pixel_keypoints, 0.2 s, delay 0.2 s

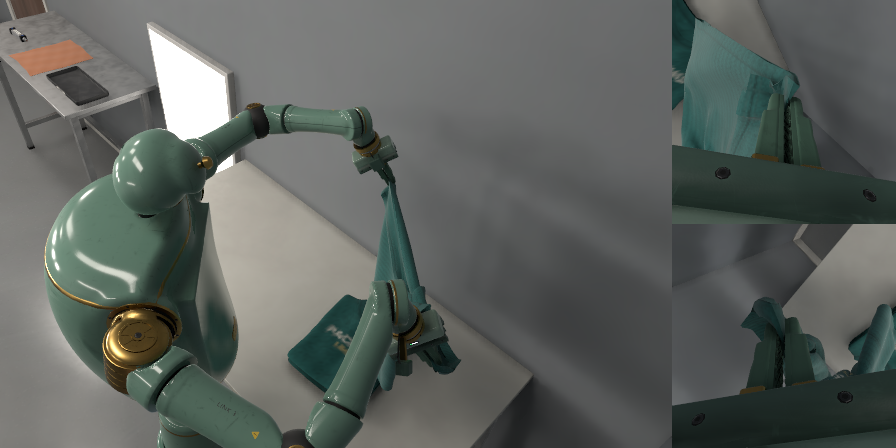R 190 264 1050, 48 62 62, -87 39 29, 4. L 147 -122 1467, 48 61 63, 88 -39 -28, 3. Base. Camera 1496, 5 -73 -68

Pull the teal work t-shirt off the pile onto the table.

R573641481602685483594690482 L534374487556419489552423487 B500500500
